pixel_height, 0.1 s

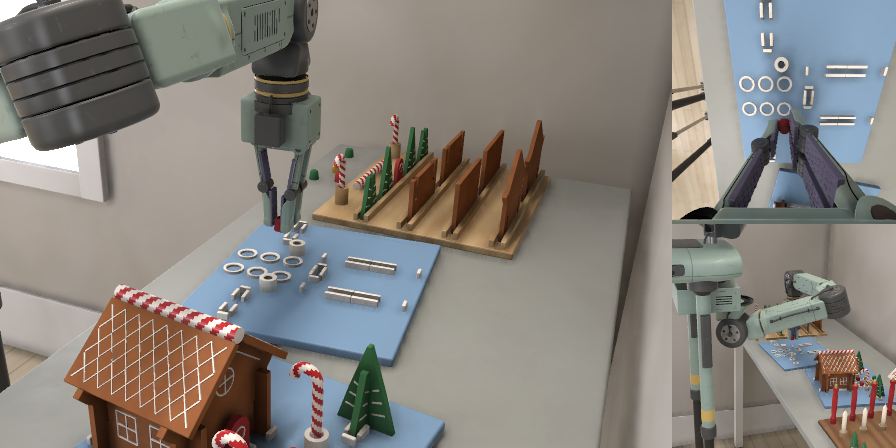R -56 370 868, 0 100 0, 96 0 -29, 13. Base. Camera 474, 1 40 91, 100 -3 0

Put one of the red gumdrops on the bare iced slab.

R280239066501501500498 B500500500
